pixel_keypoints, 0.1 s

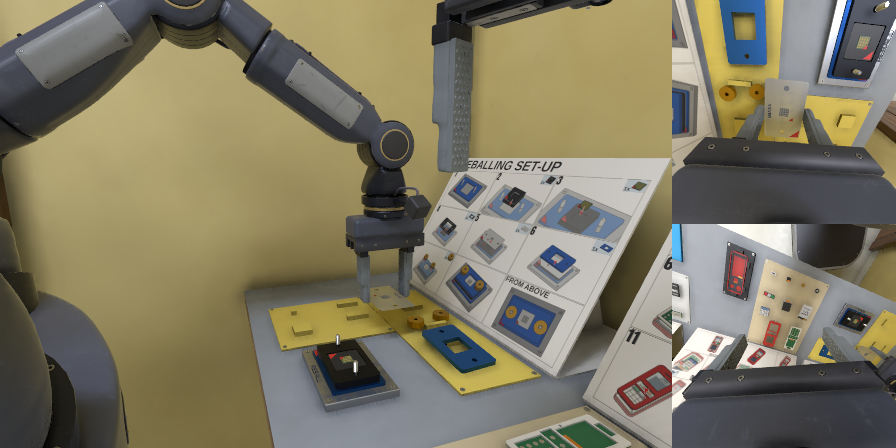R 112 -37 187, 2 98 18, -67 -12 74, 110. L 77 105 592, 3 98 19, -95 8 -29, 55. Base. Camera 1078, -2 -98 -18

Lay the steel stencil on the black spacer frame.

R748077501889382501609392501 L529497392506626394553616396 B500500500
